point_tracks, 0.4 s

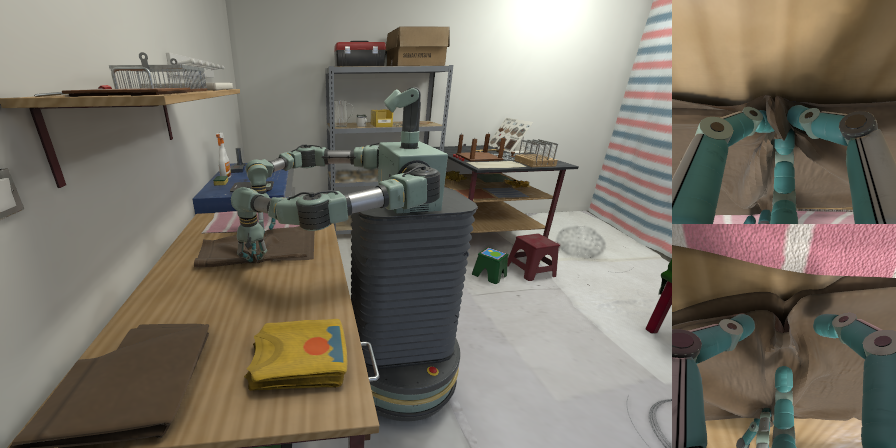R -308 17 1386, 4 96 27, 94 6 -33, 58, tips 0 -37 147, 32 19 147, -32 18 147. L -300 123 1205, -2 85 52, -77 32 -55, 8, tips 0 12 144, 6 -9 143, -11 -6 143. Base. Camera 1379, -1 -92 -39
0: (258.8, 199.1, 1.353)
1: (253.6, 226.6, 1.399)
2: (269.8, 227.7, 1.373)
3: (0.000, -0.037, 0.147)
4: (0.032, 0.019, 0.147)
5: (-0.032, 0.018, 0.147)
10: (249.1, 229.0, 1.143)
11: (249.5, 258.2, 1.198)
12: (256.4, 255.3, 1.213)
13: (0.000, 0.012, 0.144)
14: (0.006, -0.009, 0.143)
15: (-0.011, -0.006, 0.143)
base: (0.000, 0.000, 0.000)

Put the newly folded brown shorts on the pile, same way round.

0: (258.8, 197.9, 1.354)
1: (252.4, 225.2, 1.402)
2: (271.1, 226.5, 1.373)
3: (0.000, -0.043, 0.147)
4: (0.037, 0.021, 0.147)
5: (-0.037, 0.021, 0.147)
10: (249.3, 230.9, 1.143)
11: (249.8, 260.1, 1.197)
12: (256.8, 257.2, 1.213)
13: (0.000, -0.006, 0.133)
14: (-0.014, 0.008, 0.126)
15: (0.013, 0.007, 0.125)
